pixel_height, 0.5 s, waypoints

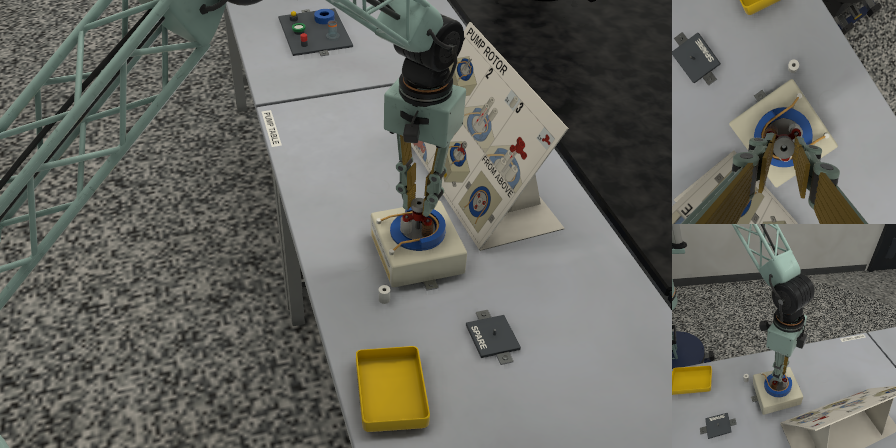R 127 994 1143, 0 100 0, -87 0 49, 28. Camera 1140, -2 68 73, 100 3 0

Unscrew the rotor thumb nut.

R419197148500405500473
